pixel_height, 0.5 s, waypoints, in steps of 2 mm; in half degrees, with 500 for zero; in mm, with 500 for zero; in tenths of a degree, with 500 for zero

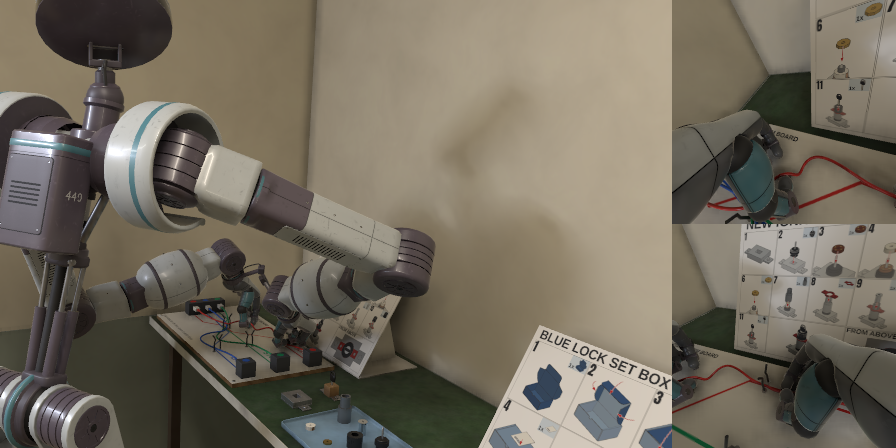R -100 666 1824, -36 85 38, 82 9 57, 0, tips 24 48 134, 28 65 136, 9 56 79. L -218 666 1964, 9 99 -13, -18 -11 -98, 20, tips 24 -29 134, 26 -85 135, 9 -54 92. Base. Camera 1481, 1 17 99, 100 -6 0

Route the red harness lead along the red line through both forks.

R284345407t501508496i501492496m500501500 L248326409500500500498t500497499i500500500m500500500 B500500500
